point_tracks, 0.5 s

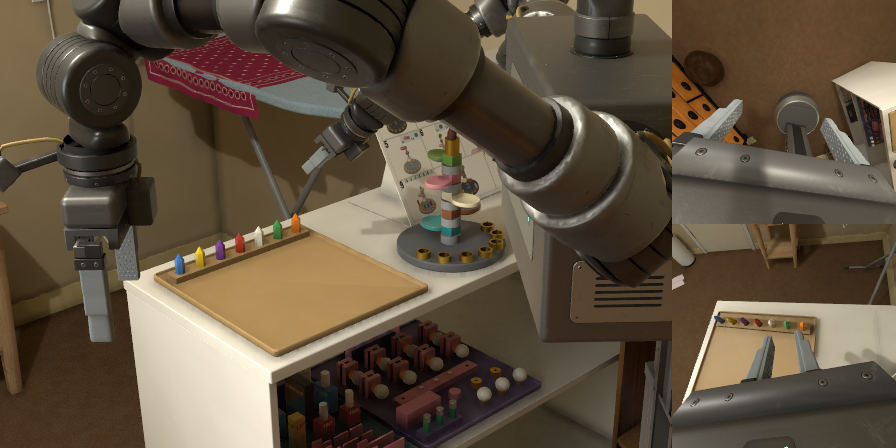R -38 -112 2038, -58 51 63, 53 -35 77, 29. L -205 67 1021, 3 91 40, 2 -40 91, 110. Camera 1688, -3 -91 -40
0: (352.5, 126.0, 1.962)
1: (307.1, 166.7, 2.019)
2: (321.4, 158.7, 2.057)
10: (99.7, 175.0, 0.973)
11: (128.3, 264.6, 1.081)
12: (99.7, 329.6, 0.962)

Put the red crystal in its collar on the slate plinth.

0: (273.1, 166.0, 1.982)
1: (244.3, 212.8, 2.050)
2: (264.4, 205.6, 2.080)
10: (99.4, 175.3, 0.973)
11: (128.1, 264.8, 1.080)
12: (99.7, 329.9, 0.961)
